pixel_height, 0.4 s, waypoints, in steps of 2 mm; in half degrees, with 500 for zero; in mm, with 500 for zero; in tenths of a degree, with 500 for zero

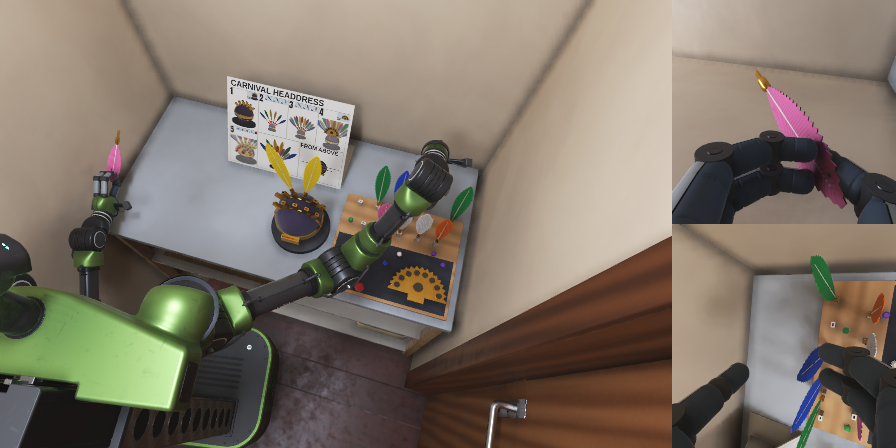R 276 914 584, 31 89 33, -8 37 -93, 57, tips 0 -38 145, 12 36 147, -12 36 147. L -715 1075 688, 6 -38 92, 3 93 38, 0, tips 0 22 146, 12 13 123, -12 14 121. Base. Camera 2022, 0 91 42, 100 0 0

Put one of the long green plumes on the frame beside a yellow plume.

R471193530506509501499t500500500i500500500m500500500 L108168473500500500501t500487496i500502499m500503499 B500500500
